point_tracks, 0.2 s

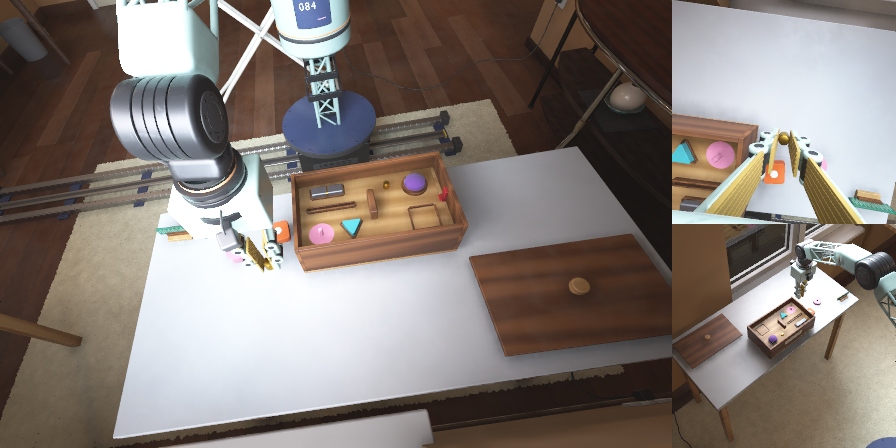R -136 70 621, 10 53 84, -99 15 3, 20. Camera 1363, -10 -53 -84
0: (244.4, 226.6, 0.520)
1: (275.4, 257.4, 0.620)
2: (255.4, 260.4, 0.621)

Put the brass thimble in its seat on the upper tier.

0: (245.1, 202.6, 0.481)
1: (275.8, 239.4, 0.582)
2: (259.0, 241.9, 0.583)
